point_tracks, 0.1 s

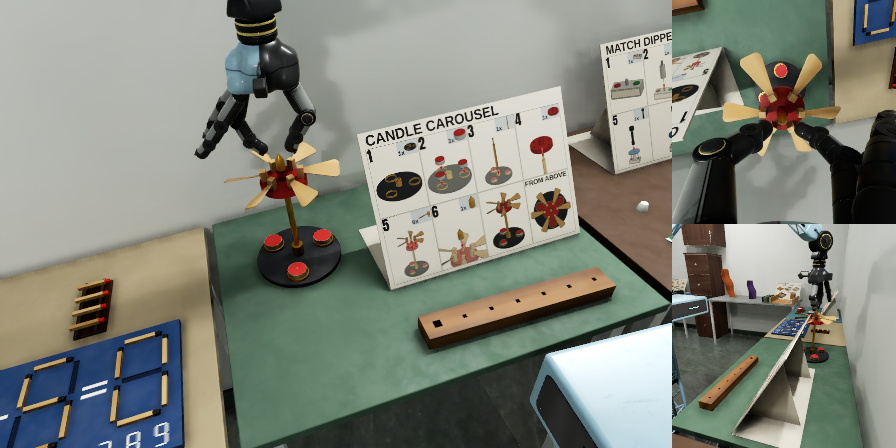R -106 -143 765, 5 76 65, -100 7 0, 29, tips 0 -27 176, 30 120 161, 0 25 178, -30 119 161. Camera 653, -10 -76 -64
0: (263.1, 73.8, 0.686)
1: (288.1, 140.2, 0.765)
2: (260.3, 142.0, 0.765)
3: (0.000, -0.027, 0.176)
4: (0.030, 0.120, 0.161)
5: (0.000, 0.025, 0.178)
6: (-0.030, 0.119, 0.161)

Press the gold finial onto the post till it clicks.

0: (257.8, 49.6, 0.662)
1: (289.9, 120.3, 0.740)
2: (249.6, 123.0, 0.741)
3: (0.000, -0.039, 0.176)
4: (0.030, 0.125, 0.157)
5: (0.000, 0.036, 0.178)
6: (-0.030, 0.124, 0.158)
